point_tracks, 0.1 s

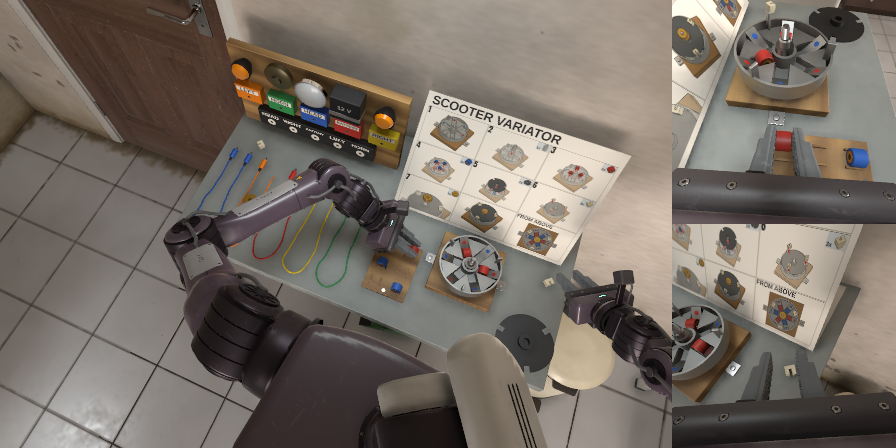R 488 113 1012, -12 -41 91, 98 -16 6, 25. L 177 55 1116, 69 52 51, -36 85 -38, 17. Base. Camera 1093, -1 -41 -91
0: (604.9, 309.8, 0.904)
1: (558.4, 279.0, 1.011)
2: (579.0, 275.3, 1.014)
10: (378.6, 219.7, 1.055)
11: (409.6, 254.0, 1.109)
12: (414.4, 240.0, 1.123)
base: (0.000, 0.000, 0.000)

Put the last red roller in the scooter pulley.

0: (604.9, 310.0, 0.903)
1: (558.5, 279.1, 1.011)
2: (579.1, 275.5, 1.013)
10: (383.6, 223.8, 1.024)
11: (417.8, 253.3, 1.083)
12: (420.1, 240.4, 1.096)
